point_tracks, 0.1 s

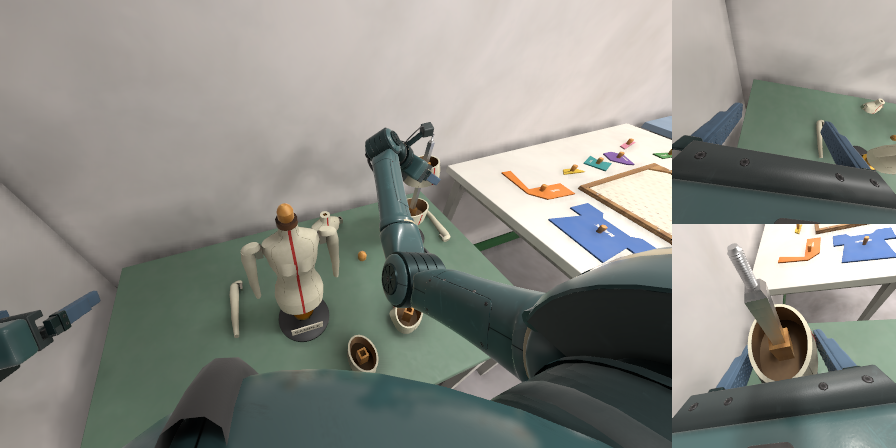R 240 -142 728, 67 13 73, 54 60 -59, 79. L -441 130 400, -22 -16 96, 96 -20 18, 110. Base. Head -21 45. Camera 1402, 0 -71 -71
0: (401.1, 158.0, 0.640)
1: (409.4, 163.1, 0.758)
2: (435.8, 180.6, 0.699)
10: (-49.0, 361.3, 0.285)
11: (93.1, 298.0, 0.412)
12: (-6.9, 320.3, 0.388)
base: (0.000, 0.000, 0.000)
head: (-0.366, 0.784)

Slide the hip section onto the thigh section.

0: (396.7, 177.4, 0.682)
1: (406.5, 180.7, 0.797)
2: (428.3, 196.3, 0.744)
10: (-48.6, 361.1, 0.285)
11: (93.2, 298.0, 0.413)
12: (-6.7, 320.3, 0.389)
